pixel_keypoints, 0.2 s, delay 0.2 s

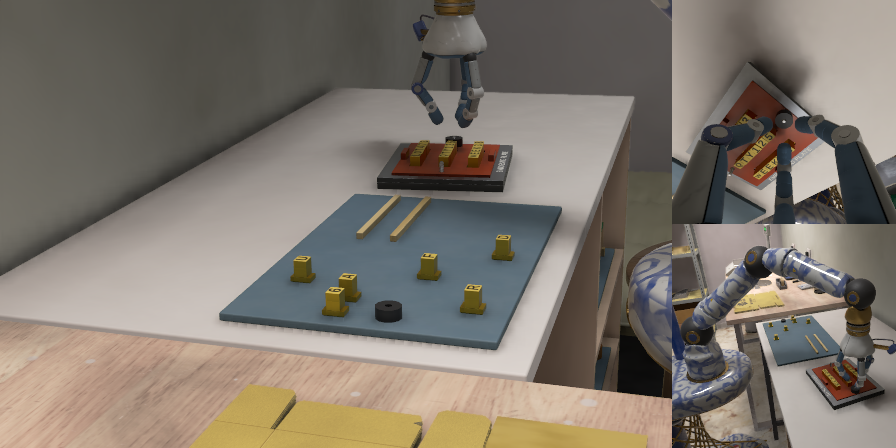R 175 -161 1558, 3 95 31, 100 -2 -3, 31, tips 0 -24 146, 20 12 147, -20 12 147. Base. Camera 395, -3 -95 -31

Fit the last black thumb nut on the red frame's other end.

R617213500601335499632333499t500500500i500499500m501500499 B500500500
